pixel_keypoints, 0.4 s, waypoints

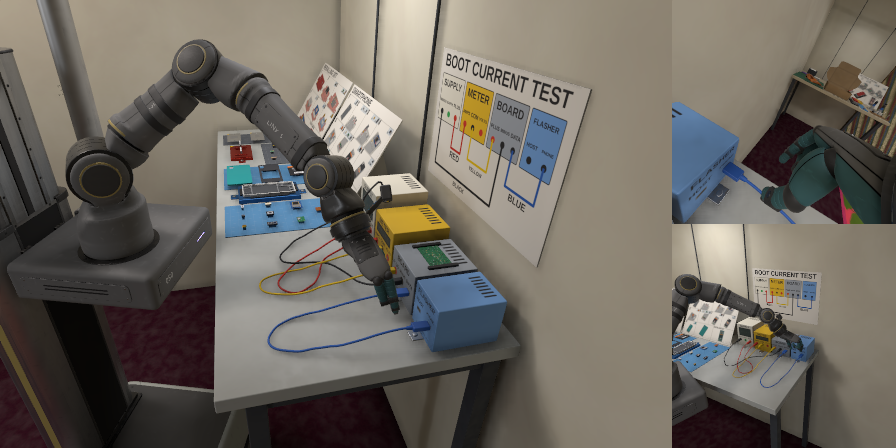R 85 118 673, 34 78 52, 20 48 -85, 23, tips 12 15 104, 13 64 105, 5 37 63. Base. Camera 541, 2 -87 -49

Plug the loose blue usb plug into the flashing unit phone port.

R496445406519533421527560410t500500500i500500500m500500500 B500500500
